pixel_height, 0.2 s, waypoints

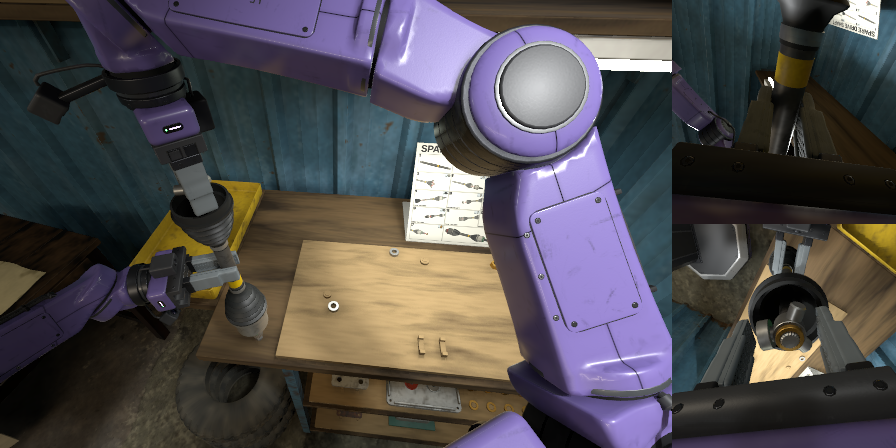R -186 248 313, 0 100 1, -58 0 82, 60. L -184 424 319, 97 -1 25, -25 0 97, 25. Base. Head -23 45. Camera 714, 0 71 71, 100 0 0

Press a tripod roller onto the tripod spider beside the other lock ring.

R195188466500500500464 L230265291500500499490 B500500500 E500500
